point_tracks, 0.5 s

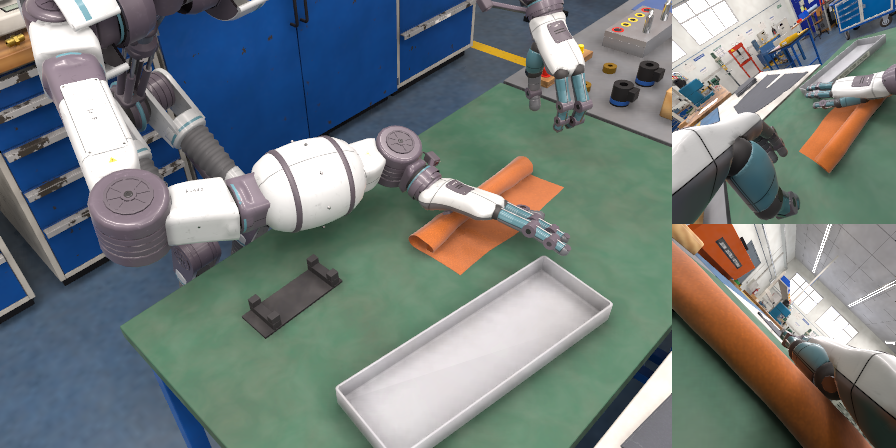R 272 66 1061, 35 91 20, 69 -11 -72, 35, tips 73 128 91, 37 178 120, 6 189 126. L 393 -208 1156, 9 78 62, -37 -55 74, 62, tips 21 -17 153, 30 -99 154, 6 -99 155. Camera 744, -7 -75 -66
0: (473.8, 196.3, 1.037)
1: (481.6, 262.7, 1.081)
2: (510.0, 260.6, 1.041)
3: (0.073, 0.128, 0.091)
4: (0.037, 0.178, 0.120)
5: (0.006, 0.189, 0.126)
10: (556.1, 48.4, 1.081)
11: (534.4, 101.1, 1.187)
12: (562.0, 119.7, 1.126)
13: (0.021, -0.017, 0.153)
14: (0.030, -0.099, 0.154)
15: (0.006, -0.099, 0.155)

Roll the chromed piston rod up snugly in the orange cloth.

0: (465.5, 176.0, 1.028)
1: (473.9, 243.8, 1.072)
2: (502.3, 240.8, 1.032)
3: (0.072, 0.128, 0.092)
4: (0.037, 0.178, 0.119)
10: (556.3, 48.6, 1.082)
11: (534.5, 101.2, 1.187)
12: (562.2, 119.8, 1.126)
15: (0.006, -0.099, 0.154)
